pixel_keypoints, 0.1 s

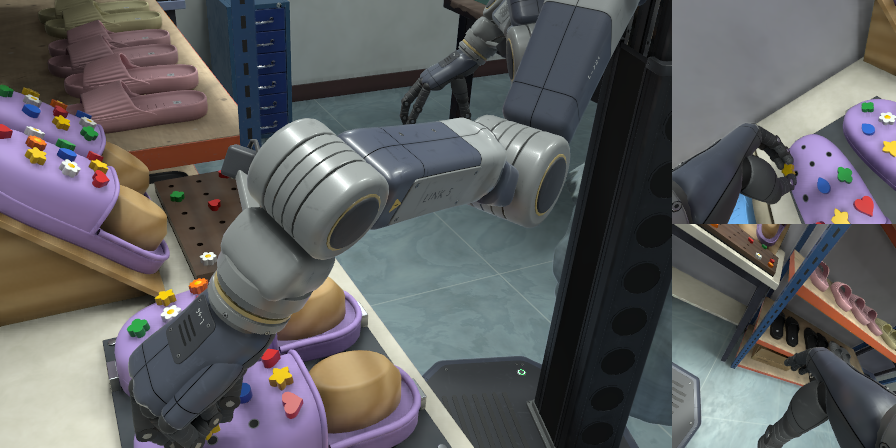R 197 -195 1332, -1 86 51, -100 4 -9, 96, tips 15 -12 123, 21 106 124, 4 106 125, -13 107 122, -28 104 102. L -106 155 556, 8 73 68, 92 -31 23, 12, tips 16 -33 124, 23 -59 125, 6 -60 125, -10 -43 57, -22 -41 52. Base. Camera 523, 1 -86 -51

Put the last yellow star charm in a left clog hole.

R606257500 L335648505382782502358795507t499495498i500502499m500503499r500501501l500500500 B500500500
